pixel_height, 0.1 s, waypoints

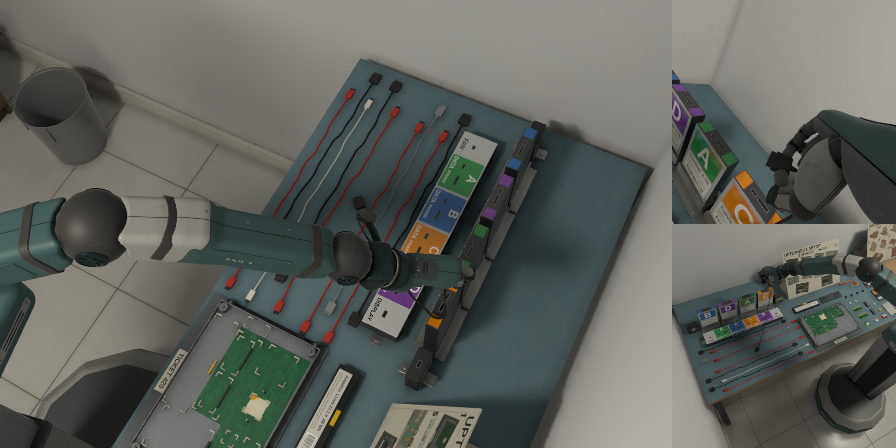R 97 1206 489, 22 96 15, 97 -21 -12, 8, tips 16 31 106, 18 62 108, 6 45 63. Base. Camera 1431, -7 89 45, 100 7 0

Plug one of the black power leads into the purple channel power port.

R453274212514511506492t502515491i503484491m500499500 B500500500
